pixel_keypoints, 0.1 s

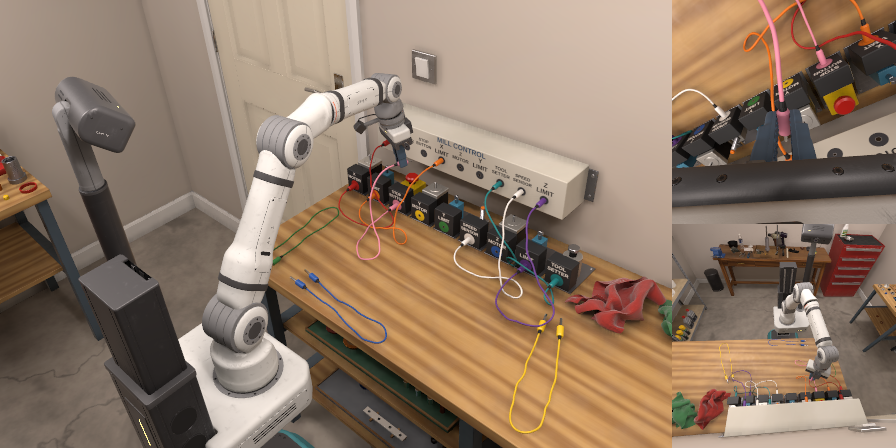R 177 -171 1708, 25 75 61, -33 -53 78, 11. Base. Camera 1110, -9 -80 -59

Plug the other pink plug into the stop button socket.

R561341512570396516566393510 B500500500
